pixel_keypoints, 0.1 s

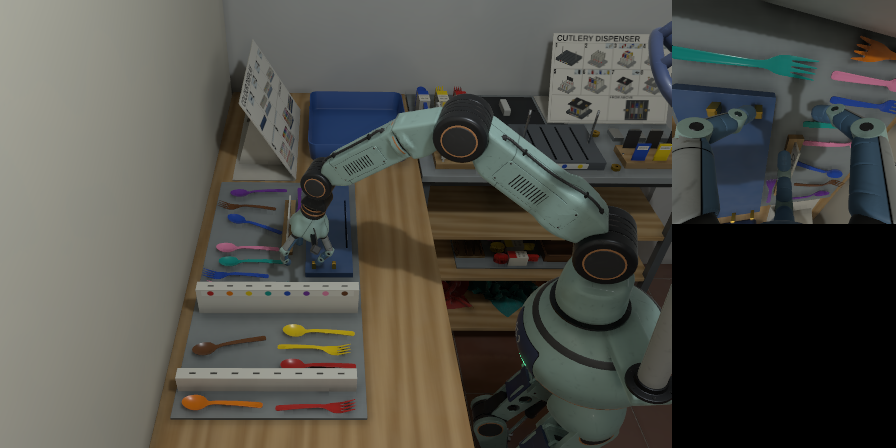R -84 75 1540, -20 70 69, -92 -37 11, 71, tips 0 -44 146, 38 22 146, -37 22 146. Base. Camera 1973, 2 -76 -65

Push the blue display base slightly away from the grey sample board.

R474493500483555500448532500t500497501i503502501m496502501 B500500500
